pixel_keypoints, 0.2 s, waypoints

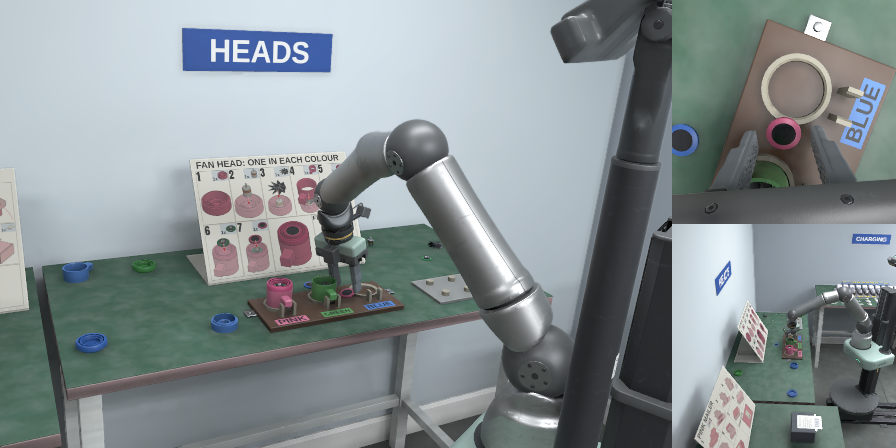R 24 134 1481, 14 87 47, 78 19 -59, 48. Base. Camera 644, 6 -94 -32

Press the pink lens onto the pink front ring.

R502526502498589502521600502 B500500500
